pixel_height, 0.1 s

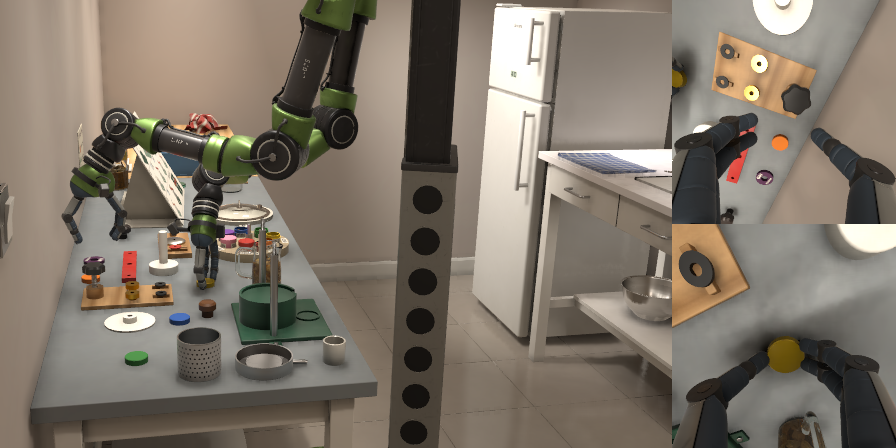R -279 648 1762, 0 100 2, 10 -2 100, 32, tips 0 -24 144, 12 25 146, -12 25 146. L -497 524 1682, 2 100 1, -88 2 -47, 58, tips 0 39 145, 12 -36 147, -12 -37 147. Base. Camera 665, 1 28 96, 100 -3 0

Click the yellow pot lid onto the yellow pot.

R207260055500512501485t500524491i500481494m500481494 L096233141500500500501t500500500i500499500m500500500 B500500500
